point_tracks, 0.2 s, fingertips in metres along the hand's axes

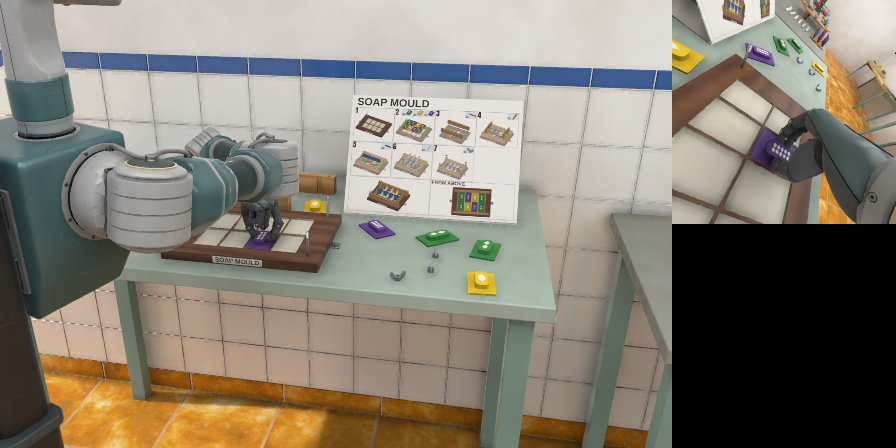R -164 21 1474, 1 91 41, 98 8 -20, 21, tips 14 29 124, 24 65 125, 6 65 126, -10 43 56, -22 42 51. Base. Camera 669, -1 -91 -42
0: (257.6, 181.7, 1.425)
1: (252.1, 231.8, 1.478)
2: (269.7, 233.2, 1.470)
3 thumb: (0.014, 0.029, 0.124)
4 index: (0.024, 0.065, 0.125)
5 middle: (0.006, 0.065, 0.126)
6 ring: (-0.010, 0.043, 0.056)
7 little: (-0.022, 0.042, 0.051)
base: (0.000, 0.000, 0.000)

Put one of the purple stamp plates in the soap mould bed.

0: (258.4, 182.7, 1.425)
1: (255.6, 232.8, 1.477)
2: (266.9, 233.8, 1.472)
3 thumb: (0.017, 0.045, 0.120)
4 index: (0.023, 0.059, 0.123)
5 middle: (0.005, 0.055, 0.122)
6 ring: (-0.011, 0.043, 0.056)
